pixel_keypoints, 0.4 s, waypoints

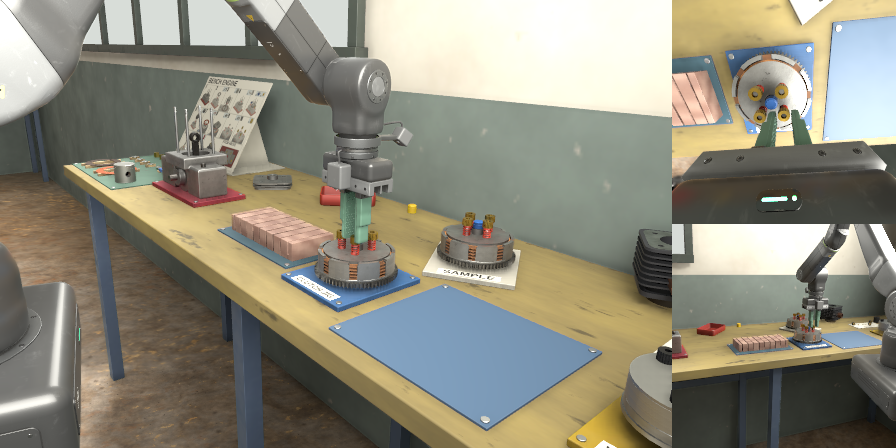R 29 13 841, -2 95 31, 63 25 -74, 20. Base. Camera 360, 2 -95 -31

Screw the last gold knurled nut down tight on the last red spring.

R521397501514508493523513510
